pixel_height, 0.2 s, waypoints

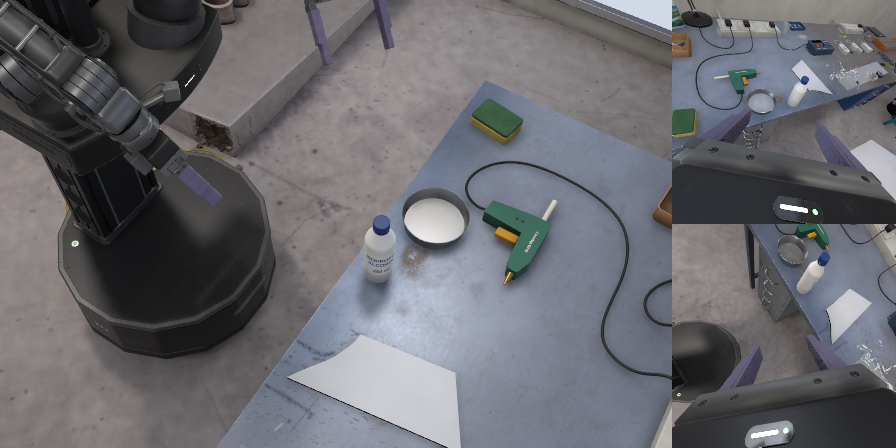R -230 1047 757, 47 88 -2, 57 -32 -75, 77. L 34 1001 1022, 25 67 -70, -92 -7 -39, 110. Camera 1301, 0 84 55, 100 0 0

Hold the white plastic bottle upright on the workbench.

R230187251501504503480 L363073274504514504500
